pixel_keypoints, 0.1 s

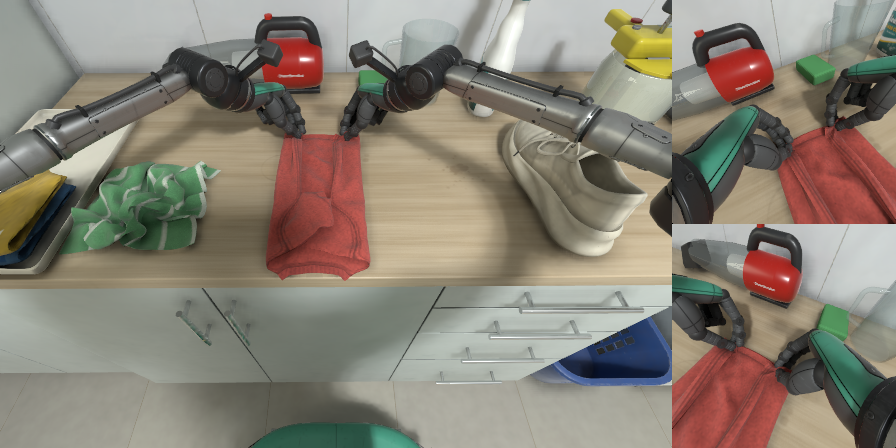R 25 -177 632, -44 60 67, -11 -78 62, 0, tips 16 43 122, 23 56 125, 6 56 124, -10 43 56, -22 42 51. L -78 -180 633, 45 59 67, -11 78 -61, 0, tips 17 -44 122, 23 -57 125, 6 -55 124, -10 -43 56, -22 -42 51. Base. Head 0 46. Camera 1293, 0 -61 -80

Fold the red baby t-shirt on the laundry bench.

R544280495t501507498i499495498m499495498r500500500l500500500 L422279493t501487495i498510496m500506497r500500500l501501501 B500500500
